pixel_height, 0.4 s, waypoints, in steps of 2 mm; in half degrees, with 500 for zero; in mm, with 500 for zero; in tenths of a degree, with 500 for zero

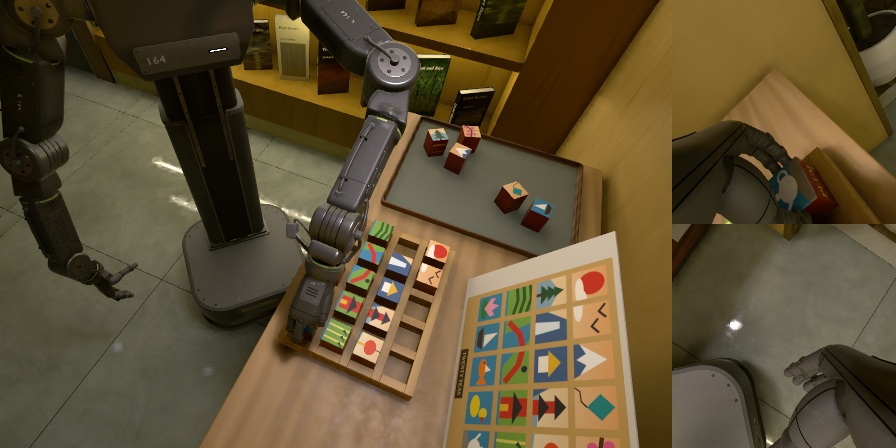R -550 1059 542, 48 61 63, -26 78 -56, 81, tips 13 -10 103, 18 89 104, 3 90 105, -11 90 102, -24 88 86. L -26 689 282, 0 100 0, 39 0 92, 39, tips 12 -13 104, 20 -65 105, 5 -65 105, -9 -36 47, -18 -36 43. Base. Camera 1608, 4 81 59, 100 -4 0

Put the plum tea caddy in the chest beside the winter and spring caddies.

R131279275500499500500t500500500i500500500r500500500 L304318459500499500503t500501500i500499500m500497500r500500500l501501500 B500500500
